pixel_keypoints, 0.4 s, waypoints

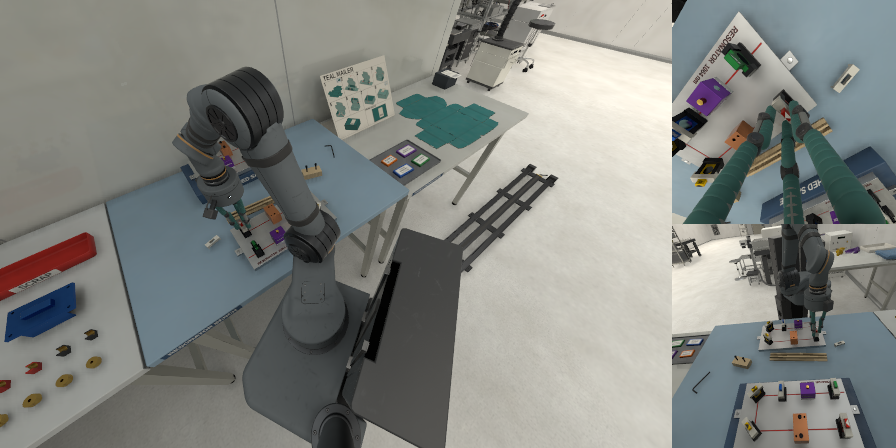R -308 -4 738, -1 58 81, -78 51 -37, 25. Base. Camera 666, 0 -58 -81

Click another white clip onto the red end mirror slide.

R393462508411495504402503509 B500499500
